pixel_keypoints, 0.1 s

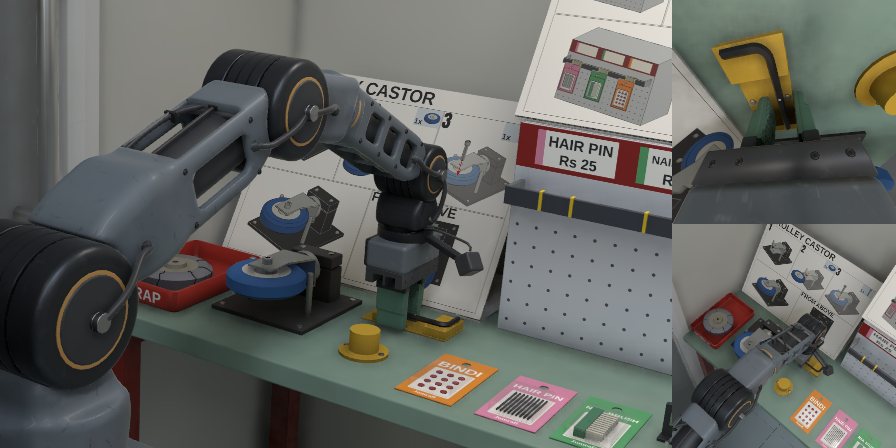R 79 113 1417, -6 95 29, -53 22 -82, 26. Camera 1342, 6 -96 -28

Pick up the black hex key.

R569497500565628492557634508
